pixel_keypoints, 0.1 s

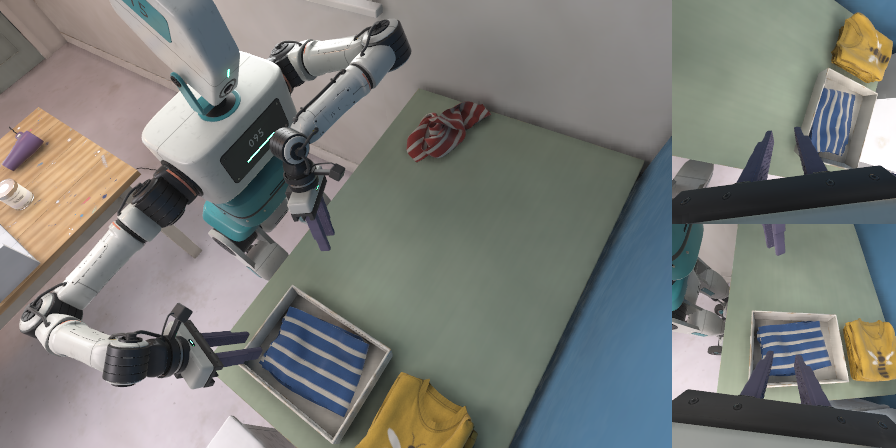R -184 256 838, 56 15 81, 66 50 -56, 39. L -22 34 940, 26 71 65, -19 70 -69, 39. Base. Camera 1004, -20 -49 -85

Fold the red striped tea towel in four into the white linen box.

R368686492409660491424689490 L483451507494521509500495507 B500500500
